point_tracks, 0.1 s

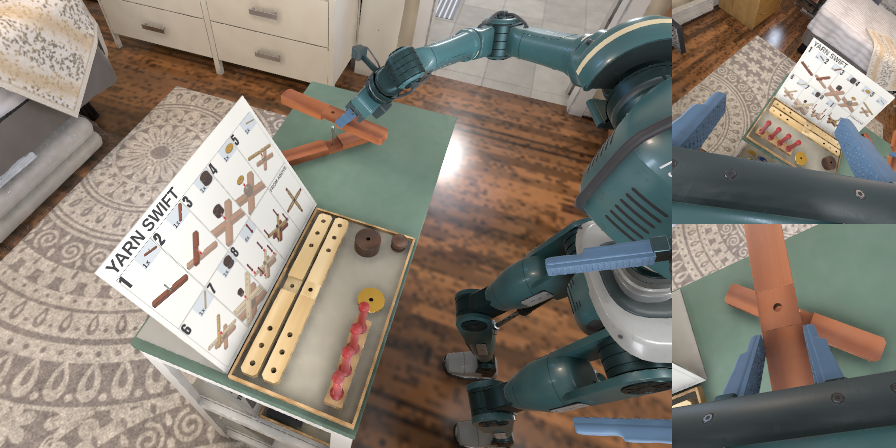R 25 -249 985, -51 23 83, 52 -68 52, 39. L 187 90 331, -87 18 46, 4 -91 42, 110. Base. Camera 777, 2 -60 -80
0: (376.6, 89.6, 0.886)
1: (339.1, 122.3, 0.970)
2: (352.2, 108.2, 1.000)
10: (785.1, 328.9, 0.276)
11: (560.2, 259.6, 0.359)
12: (593.5, 431.6, 0.304)
base: (0.000, 0.000, 0.000)

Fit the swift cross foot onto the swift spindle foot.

0: (369.2, 98.7, 0.885)
1: (336.3, 123.8, 0.983)
2: (351.5, 114.4, 1.004)
10: (785.0, 329.1, 0.276)
11: (560.1, 259.8, 0.359)
12: (593.4, 431.8, 0.304)
